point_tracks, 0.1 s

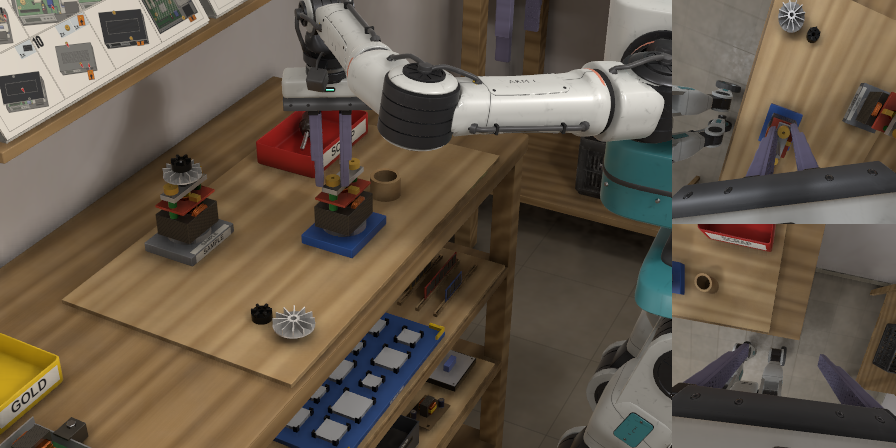R 302 -309 1863, 3 84 54, 46 -49 74, 128. L -5 -71 1649, 3 84 54, -100 1 3, 25. Base. Camera 955, -3 -84 -54
0: (521.4, -32.4, 1.798)
1: (501.1, 54.0, 1.808)
2: (531.7, 21.5, 1.918)
10: (328.8, 101.5, 1.585)
11: (315.9, 175.2, 1.650)
12: (346.7, 174.8, 1.649)
base: (0.000, 0.000, 0.000)

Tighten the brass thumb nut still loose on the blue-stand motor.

0: (521.3, -32.2, 1.798)
1: (501.0, 54.1, 1.808)
2: (531.6, 21.7, 1.918)
10: (328.8, 101.6, 1.585)
11: (321.0, 175.2, 1.650)
12: (341.6, 175.0, 1.649)
